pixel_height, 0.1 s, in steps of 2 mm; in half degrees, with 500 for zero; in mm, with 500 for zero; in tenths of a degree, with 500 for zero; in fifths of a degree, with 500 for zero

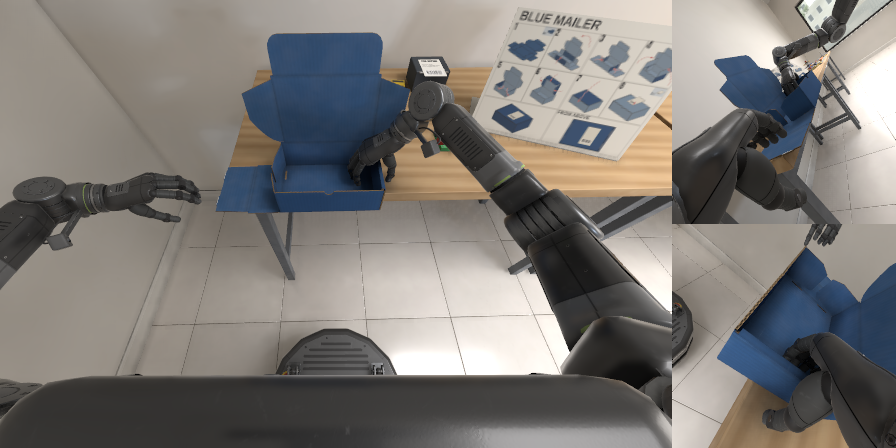R 98 475 439, 7 100 2, -100 7 -4, 64, tips 15 7 125, 21 86 125, 4 87 125, -12 87 122, -27 88 109. L -361 467 337, 56 81 19, -77 59 -25, 72, tips 15 -3 124, 21 -90 125, 4 -91 125, -12 -91 122, -27 -92 108. Base. Head 0 55. Camera 1355, 0 85 53, 100 0 0

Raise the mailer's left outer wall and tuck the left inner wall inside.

R372182433499500496505t500500500i499508500m500503501r500500500l500501500 L190222416504509483501t500500500i500501500m500500500r500500500l500499500 B500500500
